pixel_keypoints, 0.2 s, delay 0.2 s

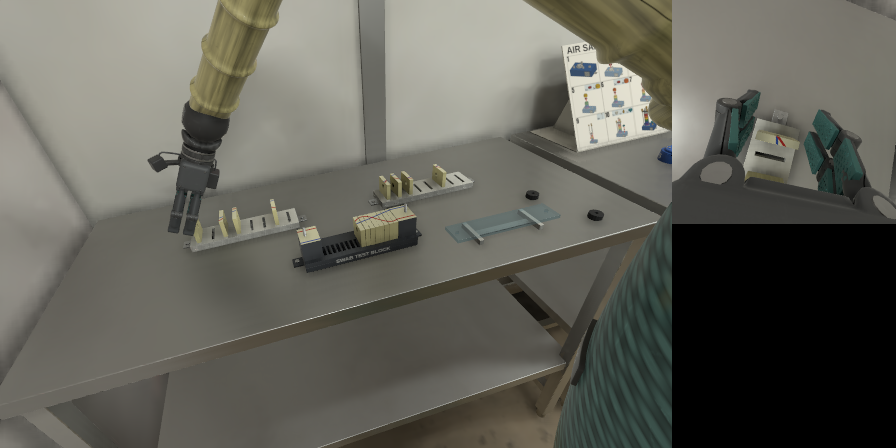R -340 -13 750, -38 83 42, -26 -53 81, 66. Base. Camera 457, -10 -82 -57

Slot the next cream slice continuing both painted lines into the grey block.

R360418501347497523350482480 B500500500
